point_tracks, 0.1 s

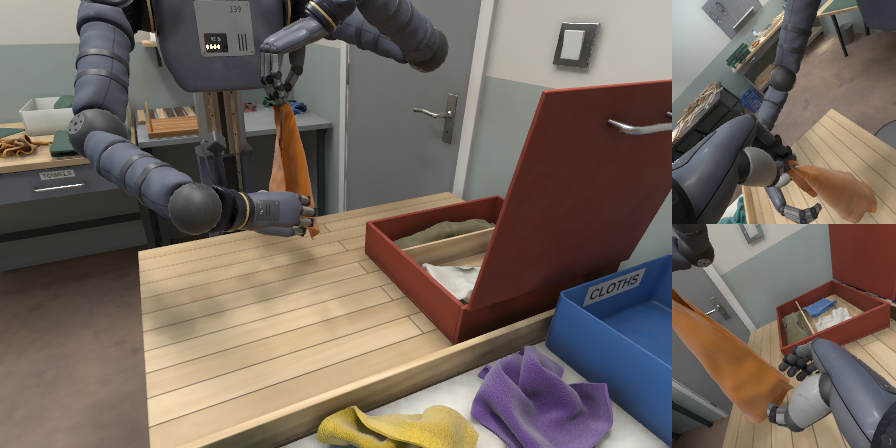R -96 -34 784, 0 1 100, 100 2 0, 47, tips 15 16 124, 21 78 126, 4 78 125, -13 78 121, -28 80 109. L -98 -230 741, -10 89 45, 97 -1 24, 0, tips 11 -46 123, 23 -50 126, 4 -51 128, -12 -47 122, -28 -49 109. Base. Camera 1304, 1 -89 -46
0: (275.4, 201.5, 0.664)
1: (266.9, 205.1, 0.784)
2: (302.3, 205.7, 0.784)
3: (0.015, 0.016, 0.124)
4: (0.021, 0.078, 0.126)
5: (0.004, 0.078, 0.125)
6: (-0.013, 0.078, 0.121)
7: (-0.028, 0.080, 0.109)
10: (283.6, 21.5, 0.688)
11: (286.1, 95.6, 0.744)
12: (275.0, 94.9, 0.739)
13: (0.011, -0.046, 0.123)
14: (0.023, -0.050, 0.126)
15: (0.004, -0.051, 0.128)
16: (-0.012, -0.047, 0.122)
17: (-0.028, -0.049, 0.109)
base: (0.000, 0.000, 0.000)

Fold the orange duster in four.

0: (275.4, 201.4, 0.664)
1: (266.9, 205.1, 0.784)
2: (302.3, 205.6, 0.784)
3: (0.015, 0.015, 0.124)
10: (283.4, 21.4, 0.688)
11: (286.0, 95.5, 0.744)
12: (274.8, 94.8, 0.739)
13: (0.020, -0.077, 0.105)
14: (0.018, -0.028, 0.114)
15: (0.005, -0.036, 0.120)
16: (-0.012, -0.048, 0.122)
17: (-0.028, -0.050, 0.109)
